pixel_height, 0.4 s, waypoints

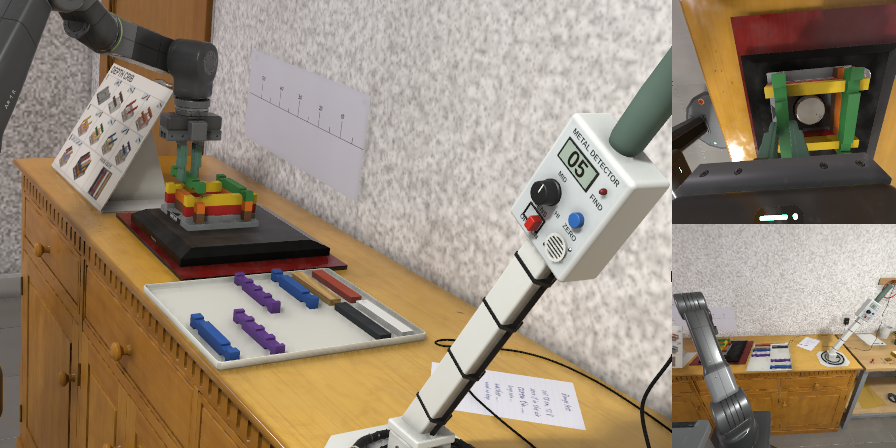R -248 425 1745, 0 100 0, 86 0 51, 15. Base. Camera 559, 3 27 96, 99 -10 0

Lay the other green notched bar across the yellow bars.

R188174134500500501493 B501501500
